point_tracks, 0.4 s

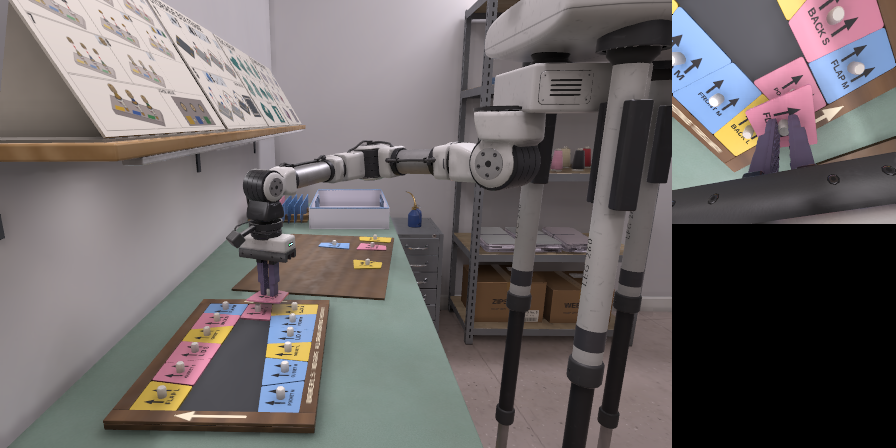R -143 140 916, 1 97 24, -93 -8 37, 12. Base. Camera 410, -1 -97 -23
0: (265.5, 234.3, 0.888)
1: (274.8, 289.4, 0.911)
2: (262.0, 287.4, 0.922)
base: (0.000, 0.000, 0.000)

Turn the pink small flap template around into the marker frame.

0: (247.5, 247.4, 0.810)
1: (255.9, 306.3, 0.838)
2: (245.8, 306.1, 0.839)
